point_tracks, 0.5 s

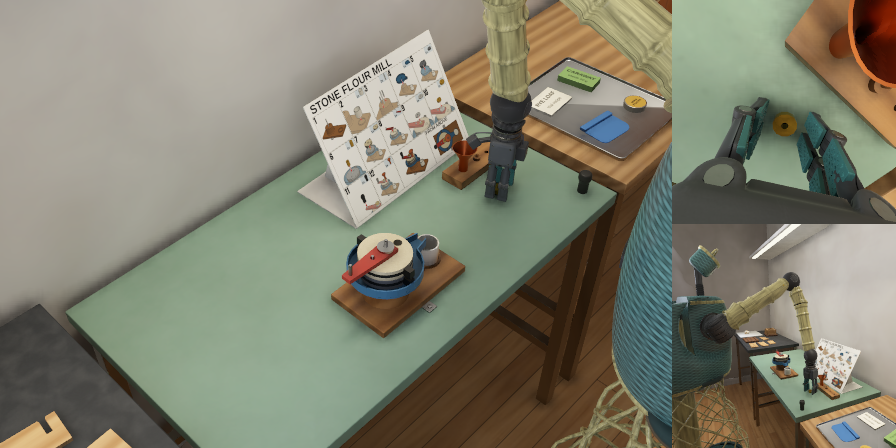R 381 -91 1940, 3 72 69, 38 -65 66, 50. Base. Camera 1299, -3 -73 -69
0: (504.3, 143.0, 1.857)
1: (495.0, 193.1, 1.917)
2: (502.5, 174.6, 1.963)
base: (0.000, 0.000, 0.000)

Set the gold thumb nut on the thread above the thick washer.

0: (504.1, 143.0, 1.857)
1: (496.5, 188.7, 1.927)
2: (500.5, 178.7, 1.952)
